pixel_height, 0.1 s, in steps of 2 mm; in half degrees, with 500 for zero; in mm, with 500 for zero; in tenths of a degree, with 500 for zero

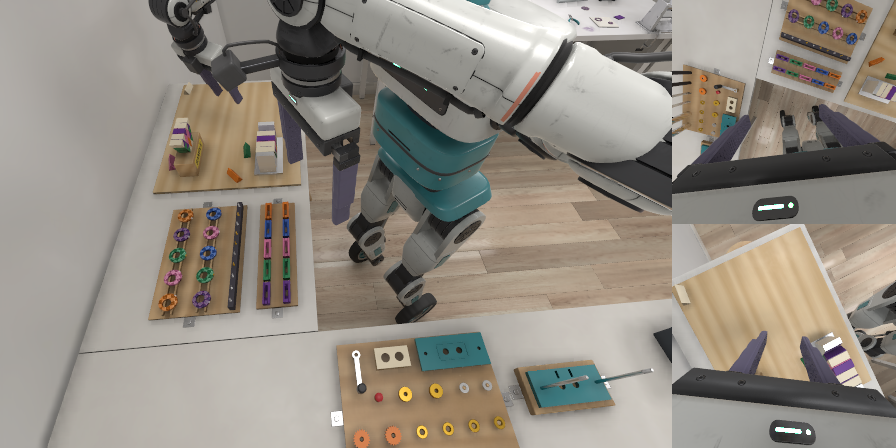R -295 546 810, 16 95 27, 87 -1 -49, 62. L -22 364 321, 0 100 0, -52 0 85, 128. Base. Camera 1532, 2 83 56, 100 -2 0

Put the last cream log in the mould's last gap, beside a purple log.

R220089490493516505500 L315182584500500500500 B500500500
